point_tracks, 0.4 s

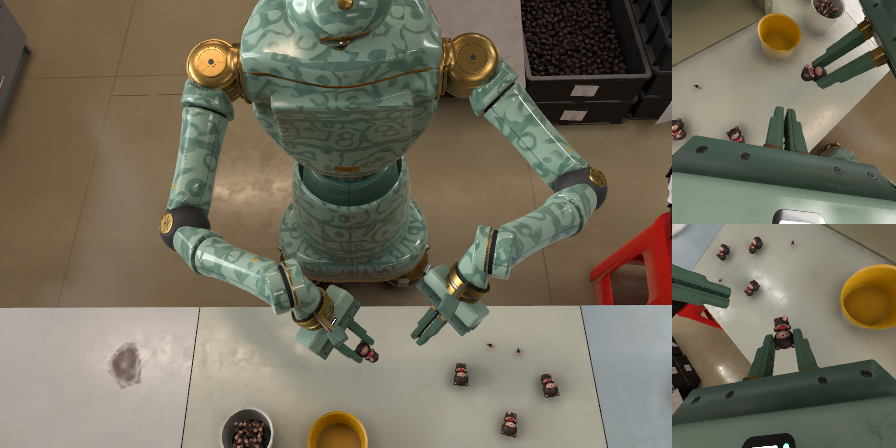R 44 218 1063, 59 58 57, -56 80 -23, 26. L 148 193 1048, -47 72 52, -62 -68 39, 4. Camera 1908, -5 -49 -87
0: (318.5, 313.2, 0.995)
1: (366.8, 335.7, 1.068)
2: (352.5, 357.9, 1.057)
10: (460.0, 288.6, 0.986)
11: (415.6, 329.1, 1.053)
12: (424.8, 339.5, 1.043)

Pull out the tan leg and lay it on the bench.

0: (315.0, 329.8, 1.057)
1: (347.6, 361.9, 1.132)
2: (342.0, 370.8, 1.124)
10: (443.0, 310.1, 1.056)
11: (415.0, 346.9, 1.137)
12: (423.4, 353.9, 1.130)
